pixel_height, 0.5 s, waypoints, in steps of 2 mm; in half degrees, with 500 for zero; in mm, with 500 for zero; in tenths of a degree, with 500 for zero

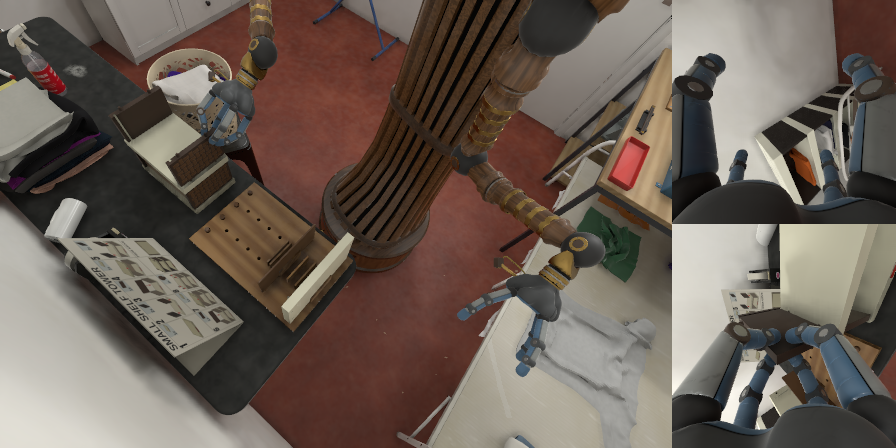R -287 806 661, -52 56 -64, 80 58 -13, 20, tips 0 -20 177, 18 -2 177, -2 19 177, -20 2 177. L 475 802 105, -56 57 -60, -3 71 71, 195, tips 0 110 179, 110 0 179, 0 -110 179, -110 0 179. Base. Camera 1803, 9 90 44, 99 -10 0

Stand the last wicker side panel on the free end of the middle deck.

R213138494501500499485t498515491i484513491m513481488r519486488 L493334500m500500500 B500500500
